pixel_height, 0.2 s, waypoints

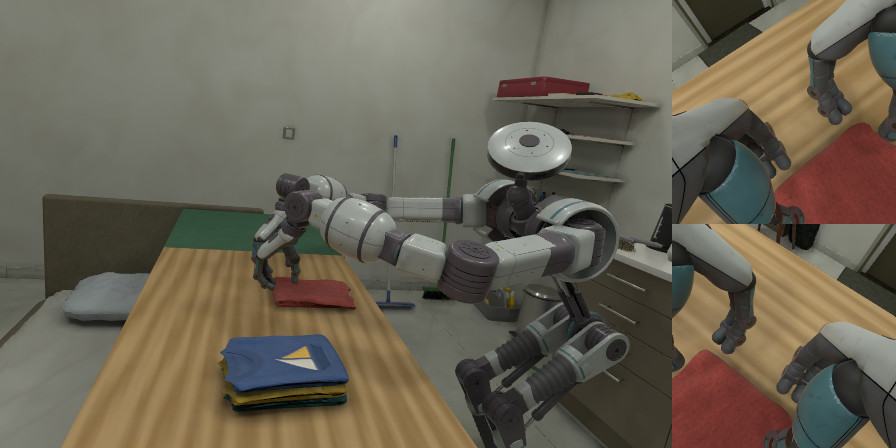R -130 471 1386, 34 94 -7, -86 28 -42, 44, tips 22 25 153, 30 90 154, 6 90 154. L -101 473 1262, 30 94 18, 96 -29 -6, 45, tips 22 -26 153, 30 -91 154, 6 -91 154. Base. Camera 551, 3 22 97, 99 -11 0

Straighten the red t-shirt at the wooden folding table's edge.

R277261088500500501501t500500500i500500500m500500500 L282276087500500502499t500500500i500500500m500500500 B500500500
